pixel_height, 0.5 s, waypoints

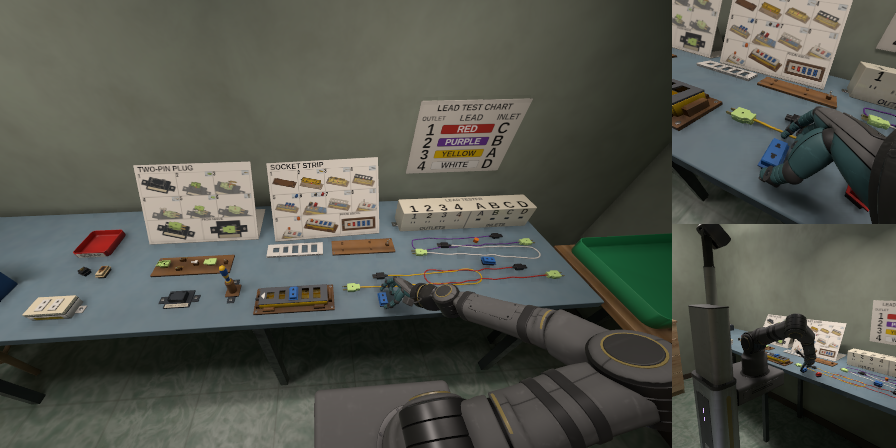R 153 697 419, -58 82 -3, -6 0 100, 33, tips 13 8 105, 13 70 106, 5 36 62. Base. Camera 724, 0 68 73, 100 0 0

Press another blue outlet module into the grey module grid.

R383296026500500500494t500505500i500497500m500500500 B500500500
